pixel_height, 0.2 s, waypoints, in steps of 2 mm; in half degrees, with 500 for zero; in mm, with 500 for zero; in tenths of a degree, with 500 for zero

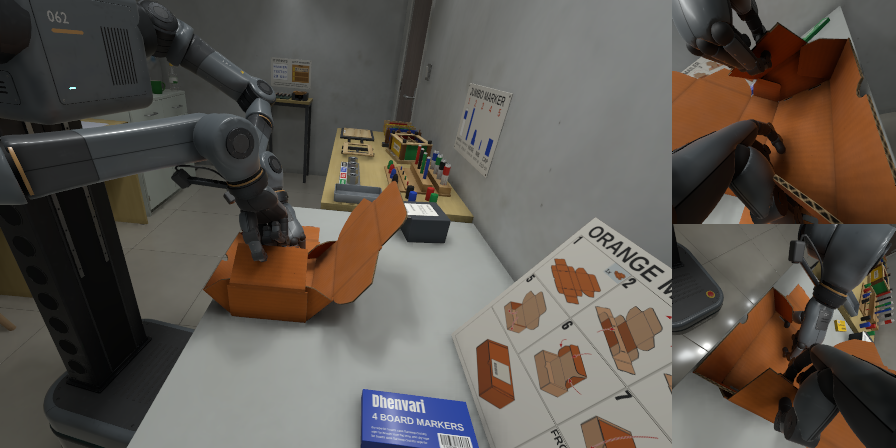R -99 340 482, 21 87 -44, 24 40 89, 0, tips 16 34 108, 24 49 108, 6 45 63, -14 43 57. L -83 443 620, 9 100 4, -57 2 82, 33, tips 17 -13 110, 27 -80 112, 6 -44 75, -13 -40 67. Base. Camera 1249, 4 47 88, 100 -8 0

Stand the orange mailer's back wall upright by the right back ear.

R263268454502500500501t500499500i500501500m500500501r500499501 L284266397503499501502t500500500i500497503m500500501r500500500 B500500499
